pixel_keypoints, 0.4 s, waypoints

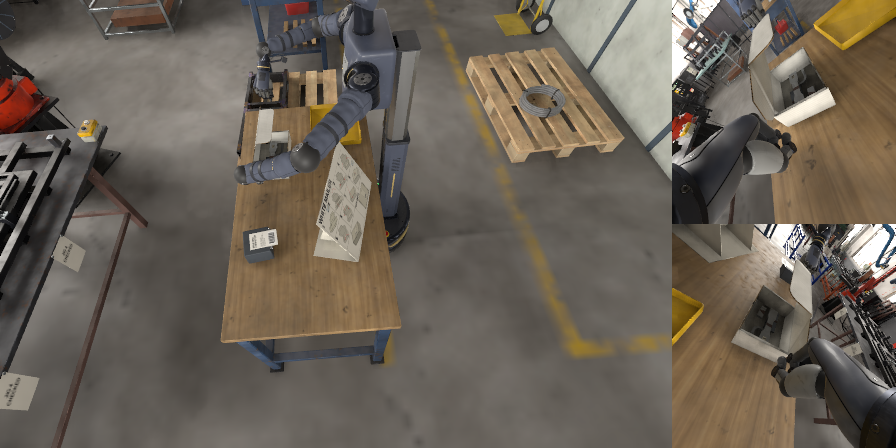R -340 -629 1706, 3 53 85, -16 84 -52, 0, tips 34 65 102, 21 42 63, 6 40 64, -10 38 59, -22 38 55. L -341 -169 1472, 5 53 85, 23 82 -52, 0, tips 34 -65 102, 20 -42 63, 5 -41 64, -10 -37 59, -22 -38 54. Base. Camera 1280, -6 -52 -85

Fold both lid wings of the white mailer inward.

R424290527431319525430322526t500501500i500500500m500500500r500500500l501500500 L414413500t499500500i500500500m500500500r500500500l500501501 B500500500
